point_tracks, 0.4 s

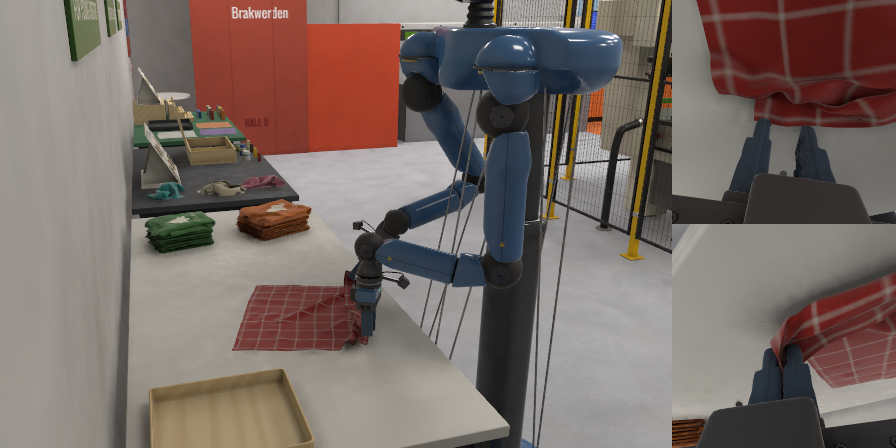R 57 157 1948, -55 73 41, -29 30 -91, 6. L 84 271 1631, 0 95 30, 24 -29 93, 24. Base. Camera 800, 0 -95 -31
0: (375.6, 246.2, 1.899)
1: (354.4, 272.2, 1.960)
2: (352.2, 275.3, 1.936)
10: (368.0, 284.6, 1.595)
11: (369.1, 323.7, 1.651)
12: (365.8, 331.2, 1.611)
base: (0.000, 0.000, 0.000)

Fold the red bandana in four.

0: (375.6, 246.2, 1.899)
1: (354.5, 272.1, 1.961)
2: (352.1, 275.4, 1.936)
10: (366.9, 286.8, 1.595)
11: (366.6, 325.2, 1.654)
12: (366.6, 333.7, 1.610)
